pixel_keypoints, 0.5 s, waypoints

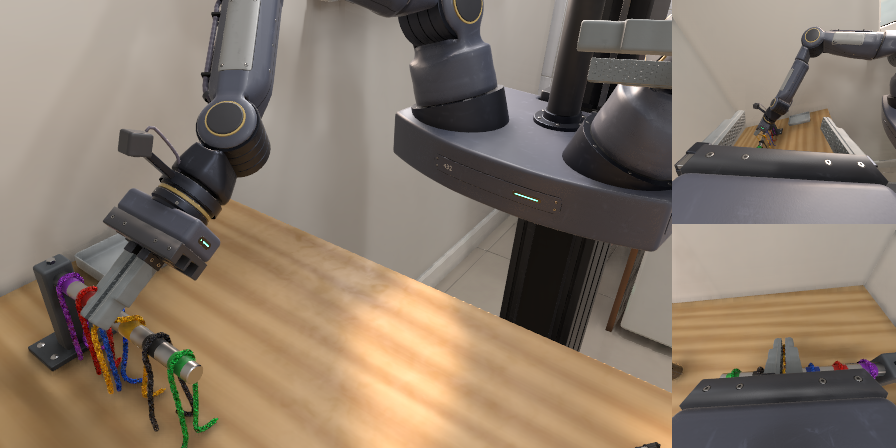R -227 85 554, -53 80 -29, -78 -33 53, 4. L 213 -136 462, -88 -19 44, 46 -4 89, 110. Camera 1313, 0 -85 -52

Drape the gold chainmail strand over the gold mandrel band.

R341484500285652480248612519
